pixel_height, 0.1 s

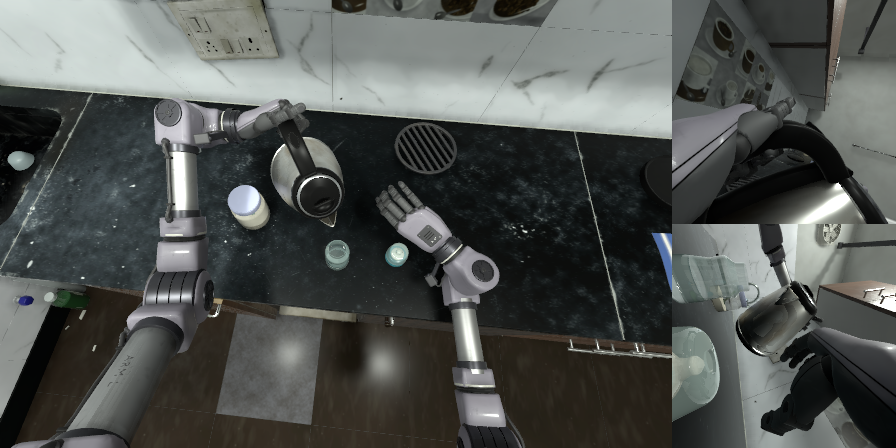R 141 619 287, -26 43 86, -77 -63 8, 75, tips 15 2 124, 25 92 126, 5 92 125, -15 92 122, -37 91 109. L -52 464 344, 81 34 -48, -59 54 -61, 0, tips 67 -95 80, 21 -35 71, 5 -38 70, -11 -32 56, -26 -31 60. Base. Camera 729, 0 93 36, 100 0 0

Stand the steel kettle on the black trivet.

R395204111t500500500i500500500r500500500l500501499 L304134273488499496500t499500500i500498496m500496498r500498498l500498496 B500500500
